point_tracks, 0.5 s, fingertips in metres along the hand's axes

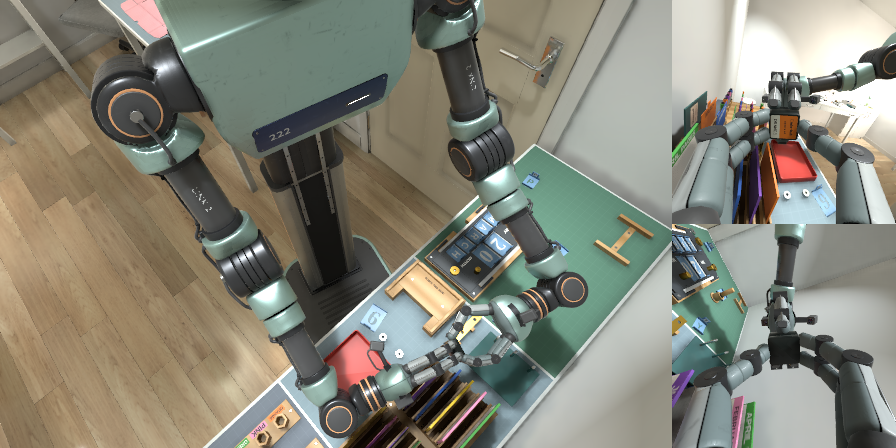R 212 241 809, 89 -44 10, -3 -26 -97, 27, tips 0 -22 145, 12 22 146, -12 22 146. L 235 229 812, -89 43 -14, -45 -86 24, 27, tips 0 22 145, 12 -22 146, -12 -22 146. Base. Camera 1069, -10 -49 -87
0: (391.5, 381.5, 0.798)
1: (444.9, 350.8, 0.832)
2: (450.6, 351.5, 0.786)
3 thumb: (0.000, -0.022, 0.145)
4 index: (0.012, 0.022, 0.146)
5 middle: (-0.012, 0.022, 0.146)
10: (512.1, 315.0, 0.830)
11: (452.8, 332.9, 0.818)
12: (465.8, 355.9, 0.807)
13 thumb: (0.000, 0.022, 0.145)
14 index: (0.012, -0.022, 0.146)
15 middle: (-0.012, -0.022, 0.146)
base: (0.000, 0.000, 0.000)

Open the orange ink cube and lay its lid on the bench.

0: (390.7, 381.8, 0.797)
1: (445.2, 351.2, 0.824)
2: (448.9, 351.6, 0.793)
3 thumb: (0.000, 0.007, 0.131)
4 index: (0.012, -0.001, 0.137)
5 middle: (-0.012, -0.001, 0.137)
10: (517.9, 312.1, 0.831)
11: (460.8, 333.5, 0.818)
12: (469.8, 349.2, 0.810)
13 thumb: (0.000, -0.006, 0.132)
14 index: (0.012, 0.001, 0.137)
15 middle: (-0.012, 0.003, 0.136)
